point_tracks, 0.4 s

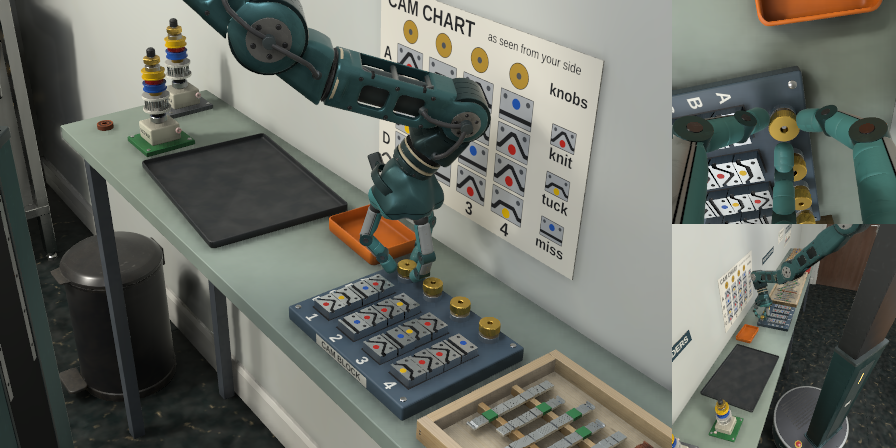R 100 56 1259, 6 86 51, 99 0 -12, 28, tips 0 -23 151, 18 11 151, -20 12 152. Base. Camera 729, -1 -87 -50
0: (405.3, 187.3, 1.198)
1: (389.6, 262.8, 1.262)
2: (424.4, 263.0, 1.257)
3: (0.000, -0.023, 0.151)
4: (0.018, 0.011, 0.151)
5: (-0.020, 0.012, 0.152)
base: (0.000, 0.000, 0.000)

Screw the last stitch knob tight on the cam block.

0: (403.1, 187.6, 1.199)
1: (388.4, 262.9, 1.264)
2: (421.5, 263.4, 1.258)
3: (0.000, -0.018, 0.152)
4: (0.022, 0.012, 0.152)
5: (-0.015, 0.009, 0.153)
